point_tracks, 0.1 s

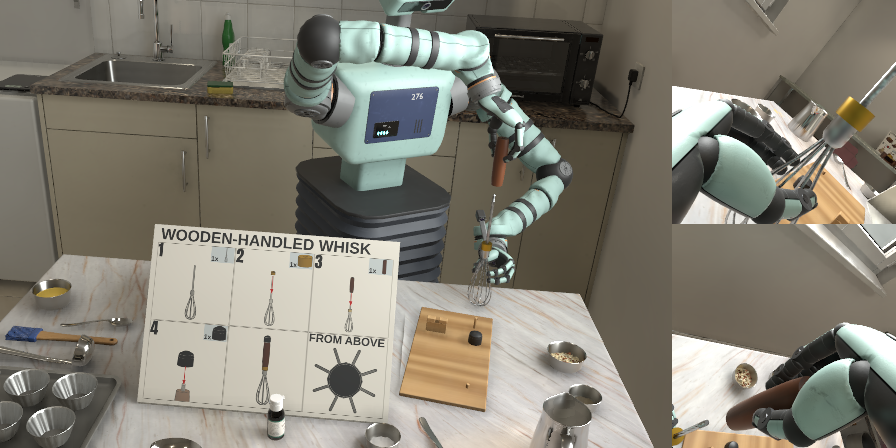R 325 -136 1356, -5 91 42, 73 32 -60, 16, tips 13 22 104, 18 50 105, 3 52 105. L 316 104 1481, -69 32 -65, -72 -28 63, 22, tips 13 -19 104, 17 -53 105, 3 -56 105. Base. Camera 1582, 5 -91 -42
0: (511.7, 92.4, 1.306)
1: (494.0, 150.8, 1.367)
2: (510.2, 155.6, 1.346)
3: (0.013, 0.022, 0.104)
4: (0.018, 0.050, 0.105)
5: (0.003, 0.052, 0.105)
10: (513.5, 252.4, 1.559)
11: (475.3, 268.6, 1.494)
12: (492.4, 275.0, 1.467)
13: (0.013, -0.019, 0.104)
14: (0.017, -0.053, 0.105)
15: (0.003, -0.056, 0.105)
base: (0.000, 0.000, 0.000)

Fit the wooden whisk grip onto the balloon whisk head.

0: (512.2, 92.0, 1.315)
1: (497.8, 150.9, 1.372)
2: (507.1, 153.8, 1.359)
3: (0.014, 0.033, 0.101)
4: (0.017, 0.042, 0.103)
5: (0.003, 0.049, 0.103)
10: (513.4, 252.3, 1.558)
11: (478.2, 269.7, 1.489)
12: (489.3, 273.9, 1.472)
13: (0.014, -0.034, 0.101)
14: (0.017, -0.045, 0.103)
15: (0.003, -0.050, 0.102)
